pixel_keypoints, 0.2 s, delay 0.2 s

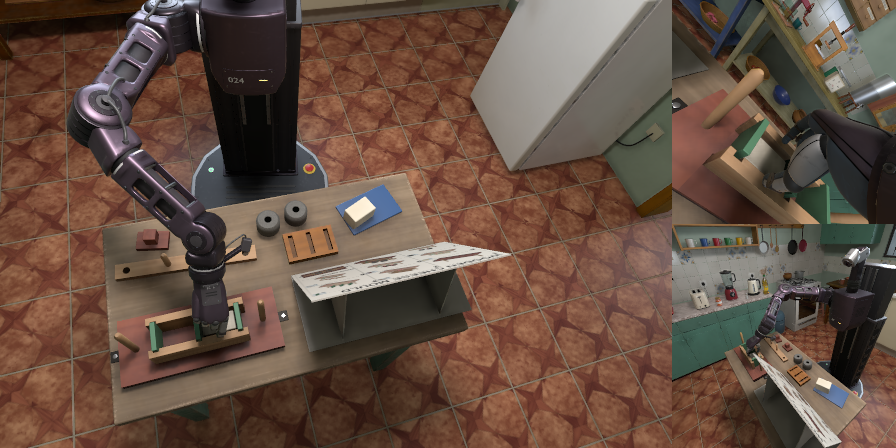R -237 190 891, -24 53 81, 27 84 -47, 31, tips 13 10 105, 13 69 105, 5 37 55, -8 35 48, -18 35 43. Base. Camera 986, 11 -45 -88

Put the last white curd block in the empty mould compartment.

R382601484378617488382659484t500494500i500506500m500500507r500499505l500499505
